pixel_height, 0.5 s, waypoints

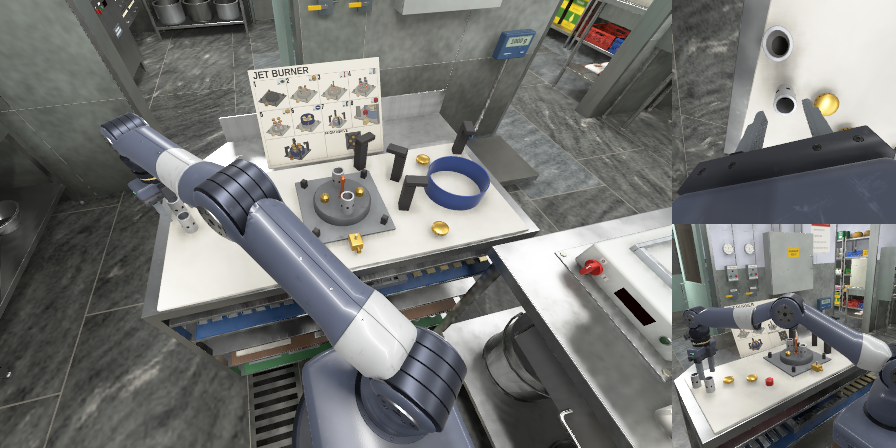R -409 551 475, 0 100 -1, 64 1 77, 53. Base. Head -14 52. Camera 647, 0 79 61, 100 0 0

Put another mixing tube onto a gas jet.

R185217059 B500500500
